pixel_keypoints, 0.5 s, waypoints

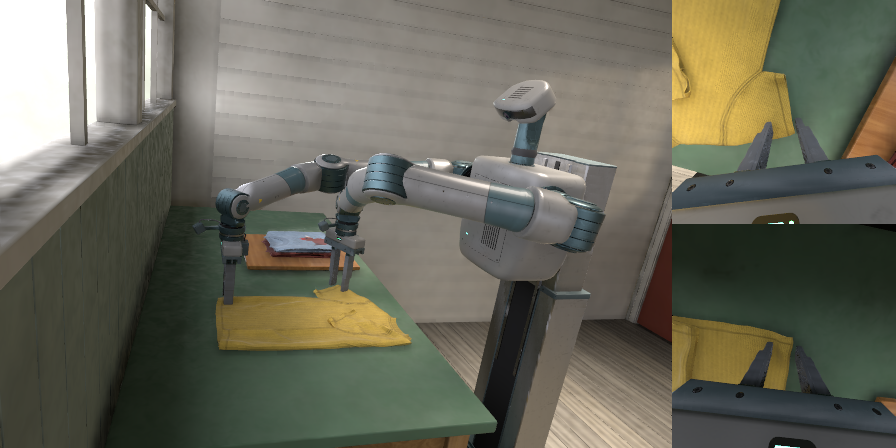R -294 194 1259, -12 95 28, -27 -31 91, 42. L 9 186 1434, -12 95 28, -68 -28 68, 42. Base. Camera 590, 12 -95 -28

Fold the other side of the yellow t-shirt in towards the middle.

R394548502392617502391601502 L507536501 B500500500
